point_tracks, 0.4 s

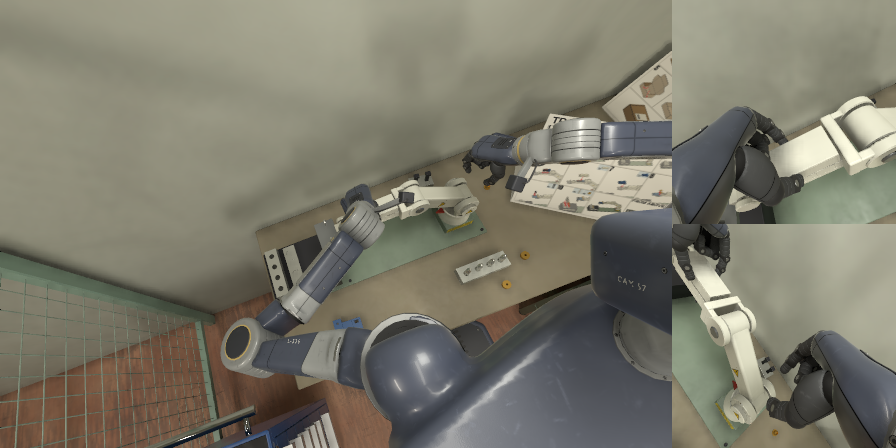R 335 -116 775, 13 39 91, -70 -62 36, 21, tips 15 22 124, 15 72 126, 7 43 74, -10 40 66, -22 39 60. L 95 -38 853, 35 29 89, 34 85 -41, 24, tips 18 -20 124, 18 -72 126, 7 -45 63, -10 -43 56, -22 -42 50. Base. Camera 1065, -13 -39 -91
0: (493.1, 142.8, 0.665)
1: (484.8, 178.9, 0.767)
2: (469.8, 169.1, 0.782)
3: (0.015, 0.022, 0.124)
4: (0.015, 0.072, 0.126)
5: (0.007, 0.043, 0.074)
6: (-0.010, 0.040, 0.066)
7: (-0.022, 0.039, 0.060)
10: (358.3, 191.0, 0.746)
11: (375.0, 215.3, 0.844)
12: (368.5, 201.5, 0.862)
13: (0.018, -0.020, 0.124)
14: (0.018, -0.072, 0.126)
15: (0.007, -0.045, 0.063)
16: (-0.010, -0.043, 0.056)
17: (-0.022, -0.042, 0.050)
base: (0.000, 0.000, 0.000)

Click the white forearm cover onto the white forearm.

0: (493.1, 142.7, 0.666)
1: (484.7, 178.8, 0.768)
2: (469.8, 169.0, 0.783)
5: (0.006, 0.044, 0.073)
7: (-0.021, 0.039, 0.060)
10: (358.6, 191.8, 0.750)
11: (374.0, 213.5, 0.851)
12: (369.8, 204.4, 0.863)
13: (0.021, -0.056, 0.111)
14: (0.020, -0.038, 0.112)
16: (-0.010, -0.043, 0.055)
17: (-0.022, -0.042, 0.051)
